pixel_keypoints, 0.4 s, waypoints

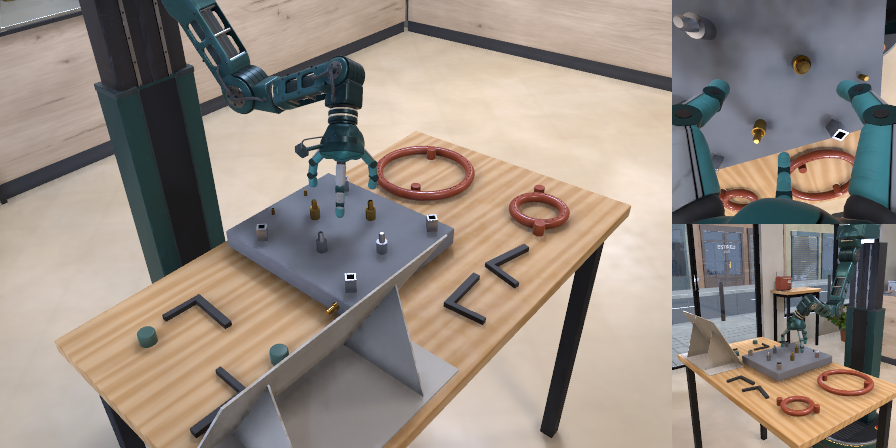R 13 -70 1319, 0 82 58, 6 -58 81, 131, tips 0 -75 153, 64 37 153, -63 37 153. Base. Camera 809, -5 -82 -57

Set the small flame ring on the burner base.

R505376500503483495507421505t500490500i510505500m490505500 B500500500
